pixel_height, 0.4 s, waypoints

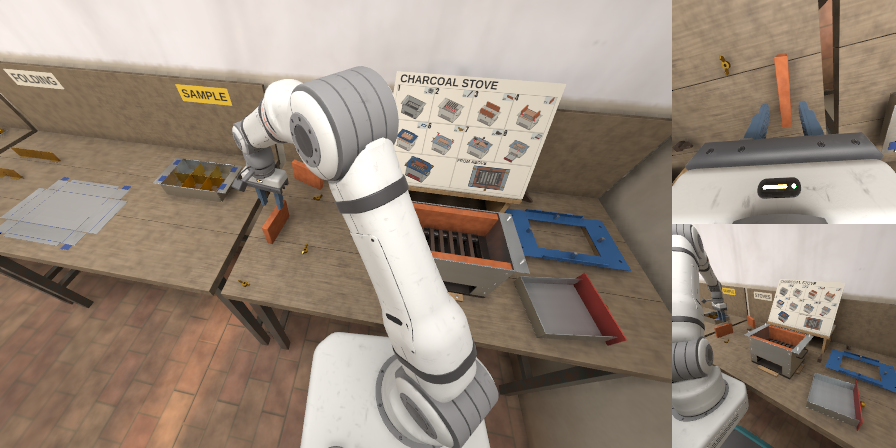R -189 550 516, 0 100 0, -95 0 32, 42. Base. Camera 674, 0 78 62, 100 0 0

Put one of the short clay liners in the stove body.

R273212080500500501500 B500500500
